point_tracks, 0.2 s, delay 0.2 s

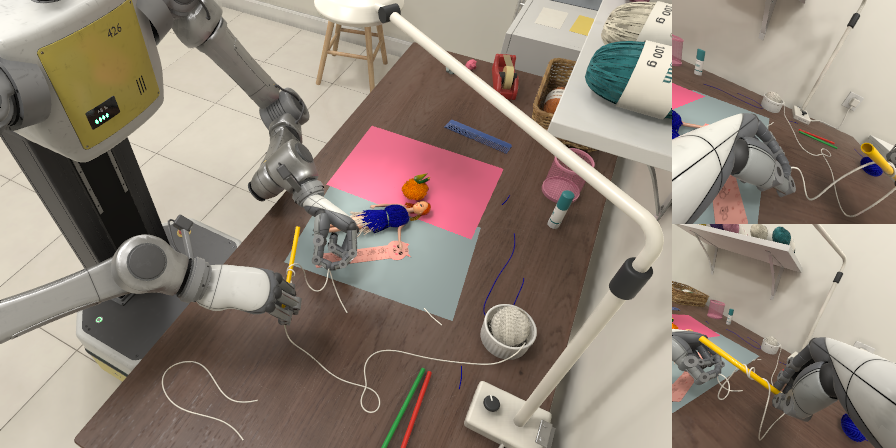R -88 130 820, 37 45 81, 92 -4 -40, 3, tips 17 41 134, 25 60 135, 6 61 135, -11 56 132. L -10 86 952, -13 98 -18, -99 -11 10, 0, tips 19 -46 122, 20 -56 122, 7 -48 68, -11 -47 60. Camera 833, 0 -65 -76
0: (243.1, 275.5, 0.722)
1: (275.2, 302.3, 0.824)
2: (287.5, 302.7, 0.815)
3: (0.017, 0.041, 0.134)
4: (0.025, 0.060, 0.135)
5: (0.006, 0.061, 0.135)
6: (-0.011, 0.056, 0.132)
10: (337.8, 206.9, 0.973)
11: (324.4, 267.7, 0.953)
12: (334.9, 269.0, 0.951)
13: (0.019, -0.046, 0.122)
14: (0.020, -0.056, 0.122)
15: (0.007, -0.048, 0.068)
16: (-0.011, -0.047, 0.060)

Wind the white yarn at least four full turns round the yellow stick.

0: (243.2, 275.7, 0.722)
1: (276.1, 302.5, 0.824)
2: (286.8, 302.9, 0.816)
3: (0.012, 0.055, 0.129)
4: (0.024, 0.052, 0.132)
5: (0.006, 0.055, 0.132)
10: (286.1, 198.4, 0.974)
11: (271.3, 258.9, 0.953)
12: (281.6, 260.2, 0.952)
13: (0.022, -0.069, 0.109)
14: (0.025, -0.035, 0.108)
16: (-0.011, -0.046, 0.060)
